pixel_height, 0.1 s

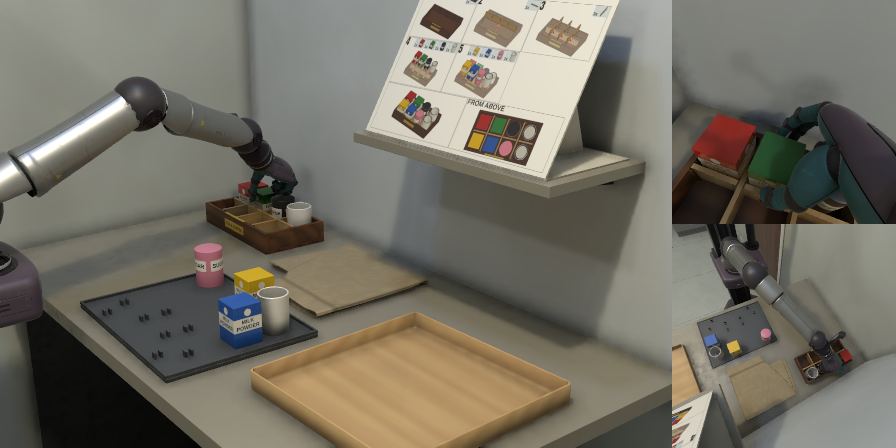R -172 641 2160, -26 89 38, 83 1 56, 62, tips 15 8 125, 24 85 125, 6 85 125, -10 41 61, -22 40 55. Base. Camera 717, -1 32 95, 100 2 0

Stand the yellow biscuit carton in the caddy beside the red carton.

R267184098499500499501t500500500i500501500m500501500r500500502l501499504 B500500500
